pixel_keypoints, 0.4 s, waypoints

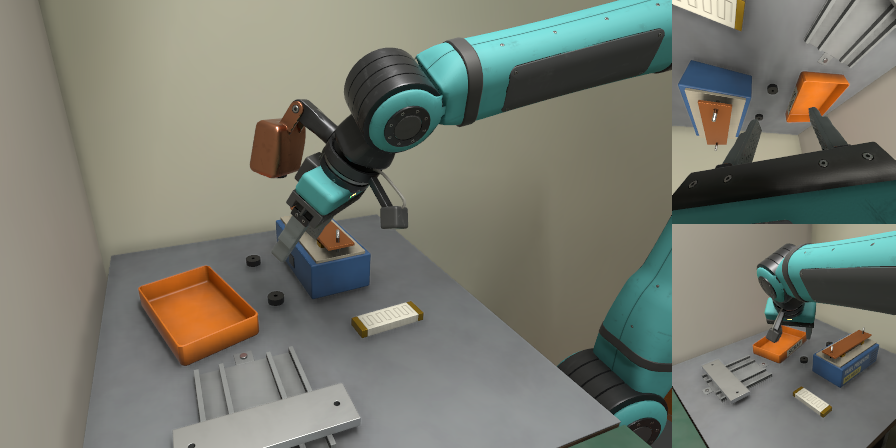R -49 20 593, -48 66 58, -49 35 -80, 67. Camera 402, 0 -91 -42

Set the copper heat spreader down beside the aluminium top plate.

R499389693505458674456471743
